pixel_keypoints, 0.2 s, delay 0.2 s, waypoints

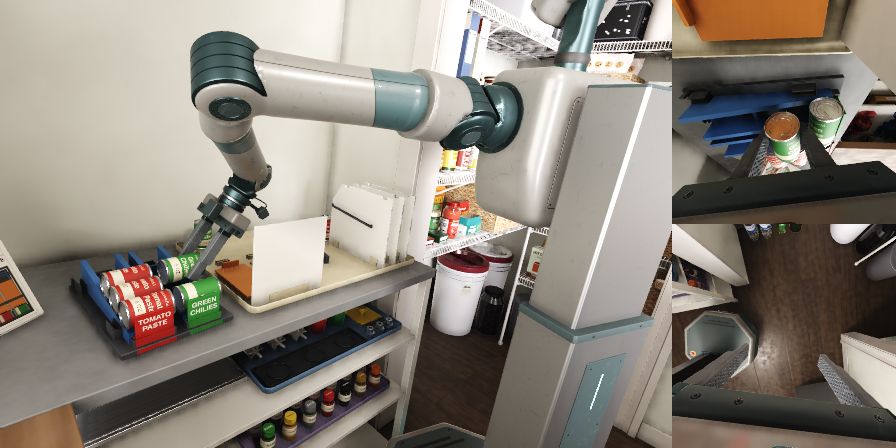R 799 28 1294, -10 95 29, 92 -3 40, 128. L -331 98 843, -54 83 -9, 70 39 -59, 53. Base. Camera 467, 10 -95 -29

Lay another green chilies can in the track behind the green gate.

R740460500716512500745510500 L382497501358574505345555498 B500500500
